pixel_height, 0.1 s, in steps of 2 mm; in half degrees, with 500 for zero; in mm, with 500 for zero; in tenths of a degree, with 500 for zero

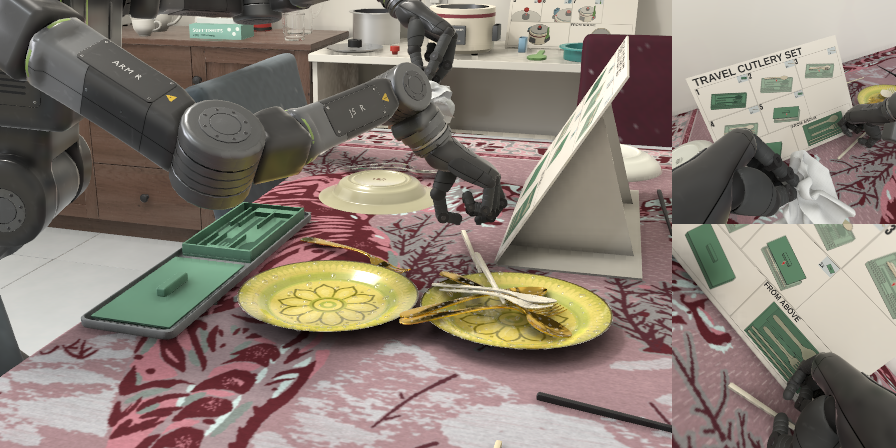R 185 413 1203, 0 100 0, 100 0 1, 7, tips 18 31 106, 18 63 108, 6 43 74, -10 40 66, -22 39 60. L 144 243 1452, -14 90 -40, -94 0 33, 0, tips 15 -40 125, 24 -50 126, 3 -47 125, -10 -43 56, -22 -42 51. Base. Camera 1197, 0 32 95, 100 1 0

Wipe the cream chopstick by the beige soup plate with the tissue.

R468231389500500500501t500500500i500500500m500500500r500500500l500500500 L425078477t503480492i497508497m502507496r500500500l501500499 B500500500
